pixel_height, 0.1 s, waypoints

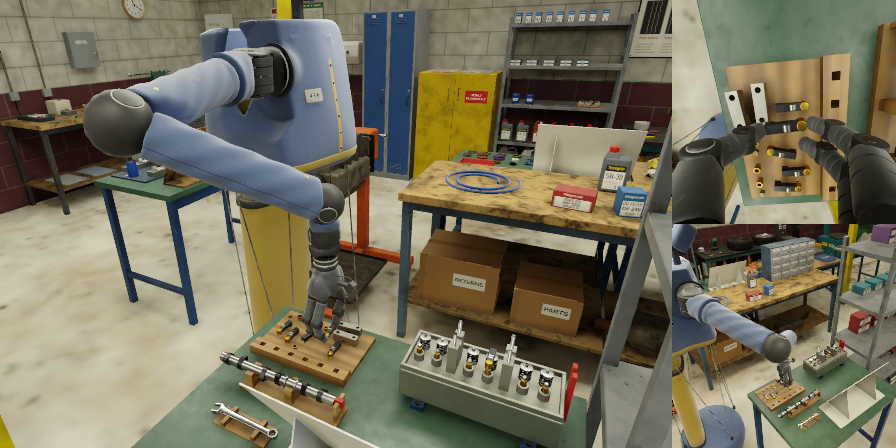R -34 696 918, 1 100 0, -59 1 -80, 47, tips 0 -35 177, 15 38 178, -15 31 177. Camera 763, -1 41 91, 100 2 0

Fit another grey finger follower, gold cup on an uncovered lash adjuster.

R352323097500501500485t500506498i500489498m500500500
